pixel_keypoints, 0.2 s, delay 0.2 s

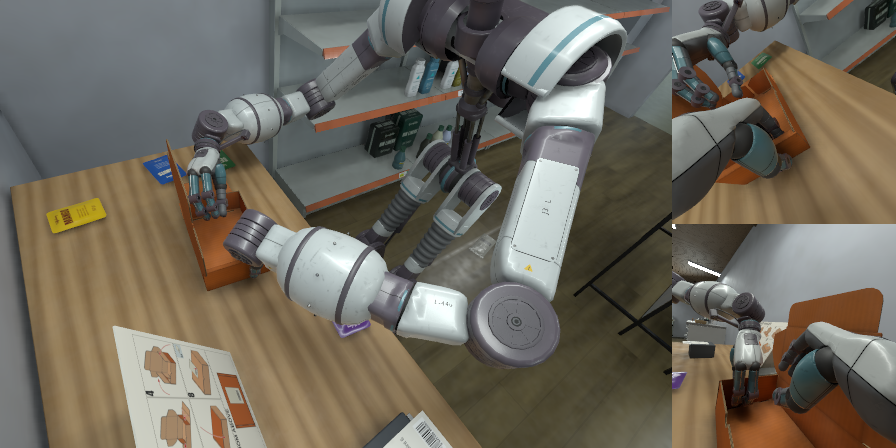R -293 -33 869, 22 97 7, -15 11 -98, 32, tips 21 32 153, 30 84 154, 6 84 154. L -209 112 882, -9 74 67, 47 62 -63, 7, tips 22 -49 153, 29 -76 154, 6 -76 153. Base. Camera 1562, 14 -67 -73

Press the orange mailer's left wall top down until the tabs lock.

R372415462384487476379492475t500500500i500500501m500501500 L412514500418570503415562498t500497499i500503500m501502500 B500500500
